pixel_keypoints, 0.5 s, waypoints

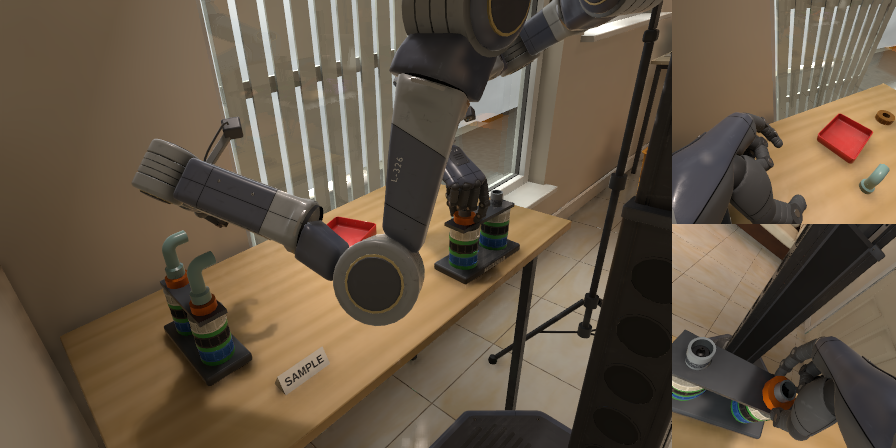R 256 -20 855, 9 88 46, 50 36 -79, 17, tips 10 24 123, 23 70 125, 7 43 66, -9 40 58, -21 40 53. L -141 -11 766, 59 52 62, 51 36 -78, 43, tips 15 -7 120, 15 -86 120, 6 -43 74, -10 -40 66, -21 -39 60. Base. Camera 534, -9 -88 -46

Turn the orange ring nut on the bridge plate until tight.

R630402503623484497631491509t514532489i496470488m500501497r499503497l500501498 L368431501428499498414480503t500499499m500500499r500500500l499499499 B500500500
